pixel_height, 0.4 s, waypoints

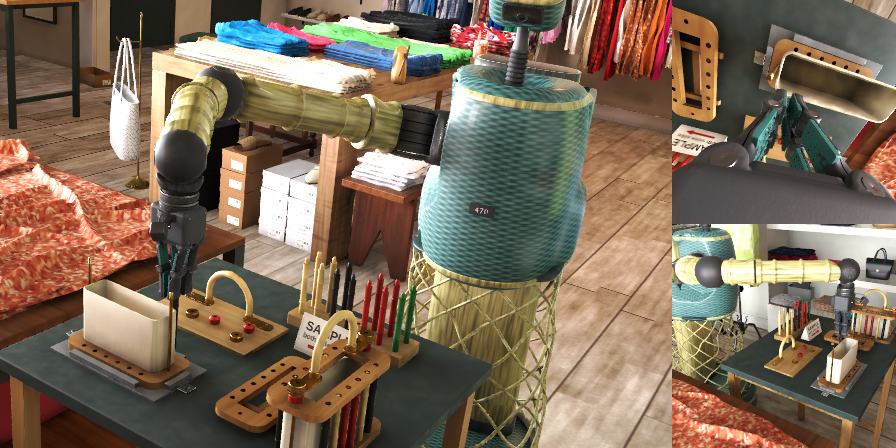R -208 641 1300, 0 100 -1, -84 1 54, 6. Base. Camera 801, 4 36 93, 99 -10 0

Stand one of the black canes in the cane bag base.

R175294142500500500494 B500500500
